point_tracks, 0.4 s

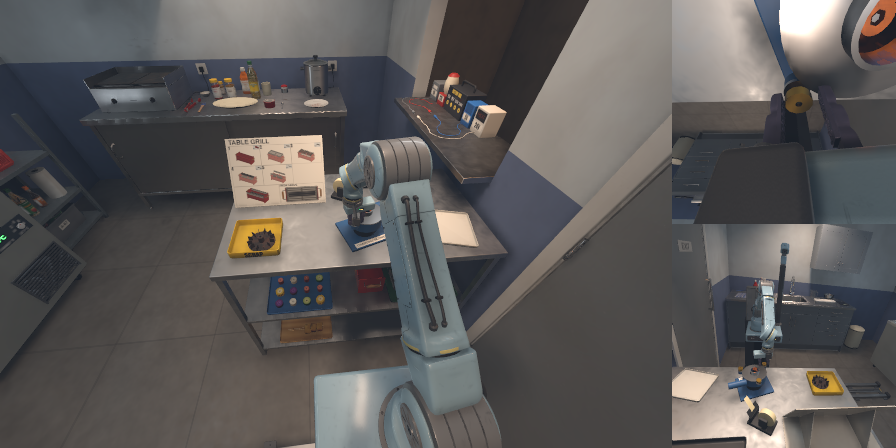R 56 -10 870, 0 71 70, 96 -21 21, 34. Base. Head -6 44. Camera 1582, 0 -72 -70
0: (352.1, 194.0, 0.786)
1: (343.3, 221.8, 0.864)
2: (357.4, 218.8, 0.876)
base: (0.000, 0.000, 0.000)
head: (-0.098, 0.772)

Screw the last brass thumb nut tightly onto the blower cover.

0: (354.8, 196.0, 0.779)
1: (350.3, 227.3, 0.845)
2: (355.1, 217.5, 0.881)
